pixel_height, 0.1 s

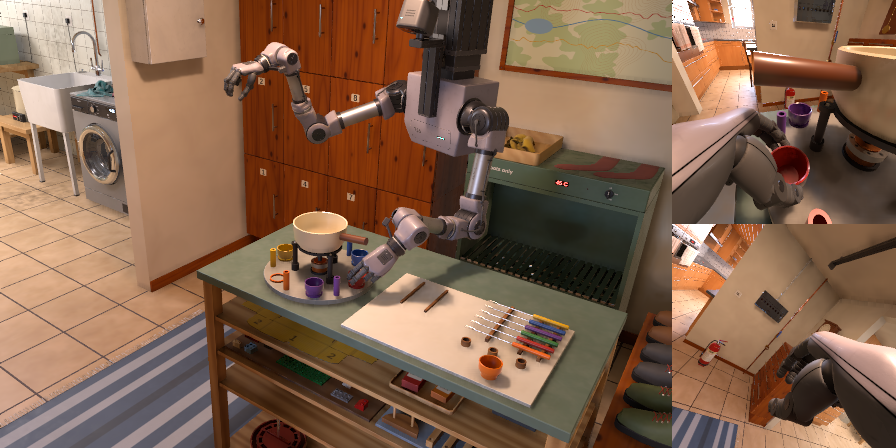R -338 431 2051, -39 89 -24, -68 -45 -58, 30, tips 15 25 125, 22 69 125, 5 70 125, -11 40 66, -27 38 59. L 94 874 1577, -48 81 34, 58 0 82, 50, tips 14 -13 124, 23 -78 125, 5 -79 125, -12 -43 55, -28 -40 51. Base. Camera 931, 1 41 91, 100 -3 0

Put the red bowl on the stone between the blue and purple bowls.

R235094500t500500500i500500500r500501499l500500500 L357274056500499500499i500499500m500499501r500500500l500500500 B500500500
